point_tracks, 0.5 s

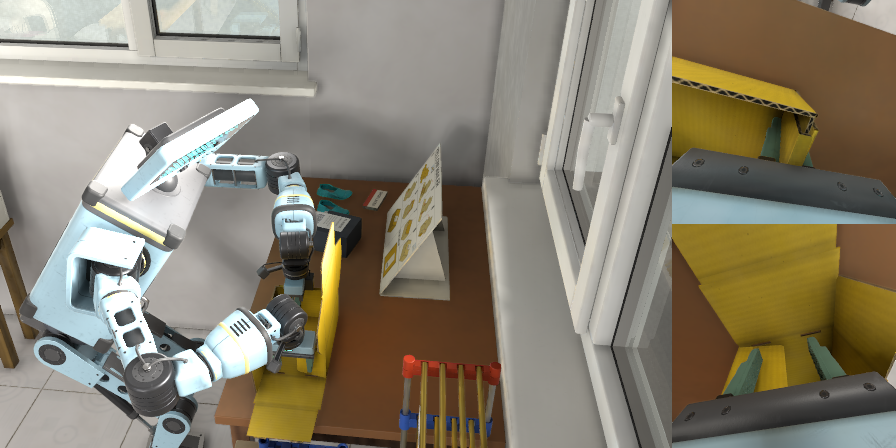R -98 333 1690, 4 66 75, -99 -7 11, 64. L -101 225 1894, 1 83 56, 9 -56 82, 10. Base. Camera 1253, -1 -83 -55
0: (288.8, 336.6, 1.600)
1: (310.8, 365.5, 1.685)
2: (276.0, 362.2, 1.695)
10: (294.9, 272.1, 1.826)
11: (297.8, 304.2, 1.906)
12: (296.2, 311.7, 1.881)
base: (0.000, 0.000, 0.000)

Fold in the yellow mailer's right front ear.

0: (266.0, 363.2, 1.532)
1: (290.0, 392.0, 1.618)
2: (253.8, 388.4, 1.627)
10: (295.4, 274.6, 1.827)
11: (297.8, 306.4, 1.907)
12: (296.4, 313.7, 1.884)
